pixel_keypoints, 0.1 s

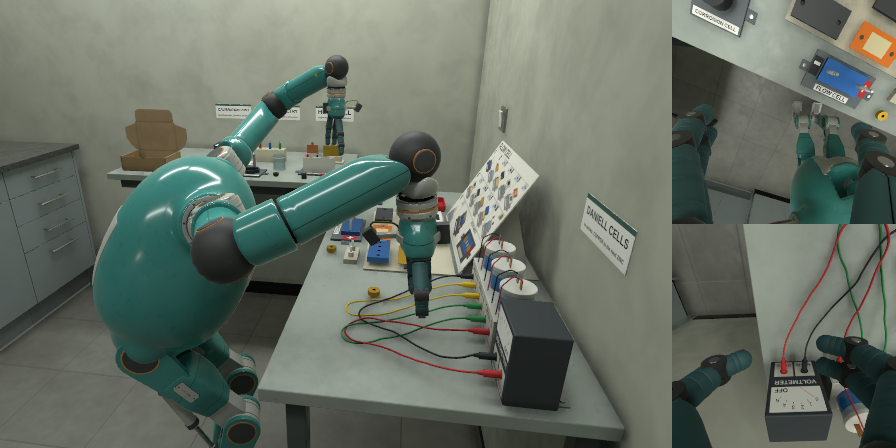R 135 123 717, 10 93 35, 13 -36 92, 56, tips 0 -37 135, 12 36 136, -12 36 136. L 0 -252 1440, -1 93 37, 22 36 -91, 126, tips 0 75 145, 12 -74 147, -12 -74 147. Base. Camera 535, 0 -93 -37

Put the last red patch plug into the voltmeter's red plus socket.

done
